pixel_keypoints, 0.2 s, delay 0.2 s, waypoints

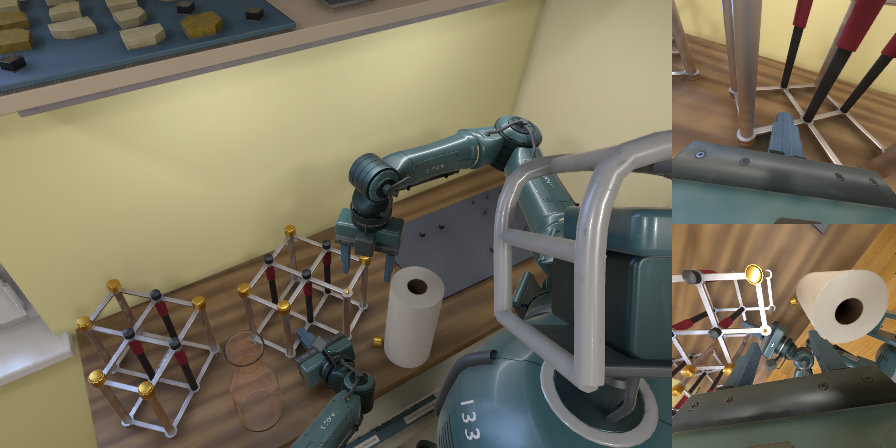R 57 85 875, -1 76 65, 96 18 -21, 67. L -73 241 1027, -54 -33 77, 82 -40 40, 0. Base. Camera 906, -1 -73 -69

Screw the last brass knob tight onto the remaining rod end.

R556493502522584468587559520 L495712503470665504462672504 B500501500
